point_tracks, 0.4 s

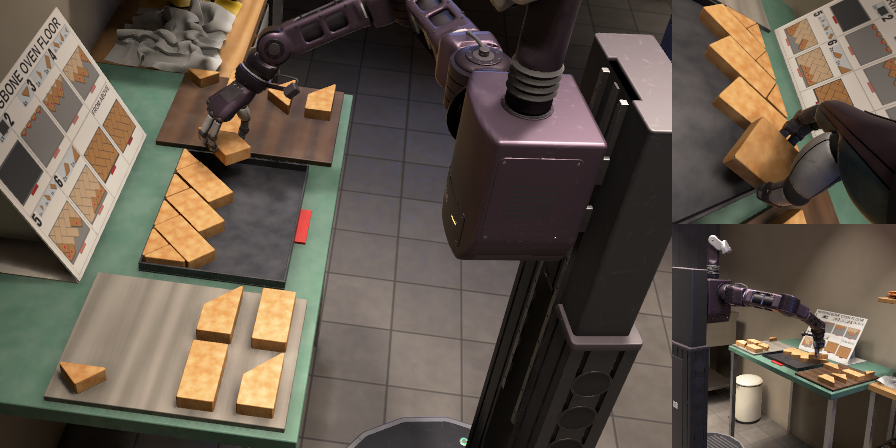R -204 -157 1690, -13 70 70, -81 33 -48, 49, tips 12 8 104, 20 70 105, 5 70 105, -8 35 47, -18 34 43. Base. Camera 1876, 8 -75 -65
0: (228.9, 87.6, 1.606)
1: (241.9, 134.0, 1.707)
2: (209.7, 144.6, 1.674)
3: (0.012, 0.008, 0.104)
4: (0.020, 0.070, 0.105)
5: (0.005, 0.070, 0.105)
6: (-0.008, 0.035, 0.047)
7: (-0.018, 0.034, 0.043)
base: (0.000, 0.000, 0.000)

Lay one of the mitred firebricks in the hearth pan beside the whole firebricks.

0: (222.5, 92.7, 1.603)
1: (231.2, 139.0, 1.702)
2: (206.5, 148.3, 1.674)
3: (0.013, 0.027, 0.102)
4: (0.019, 0.060, 0.105)
5: (0.005, 0.060, 0.103)
